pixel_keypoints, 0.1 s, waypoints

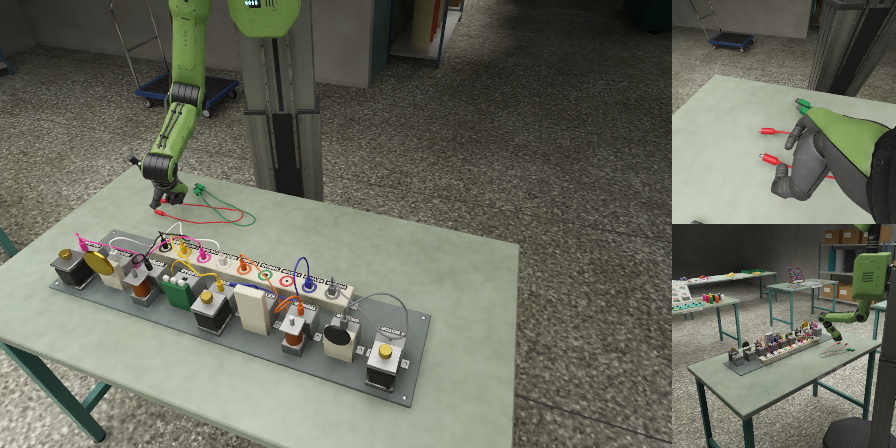R -510 -56 1211, -51 68 52, 37 -38 85, 13, tips 17 27 107, 17 67 108, 6 44 74, -9 40 66. Base. Camera 796, -1 -75 -66

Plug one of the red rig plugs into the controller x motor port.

R339427500324474503330470497t500500500i500499499m500500499r500500499 B500500500
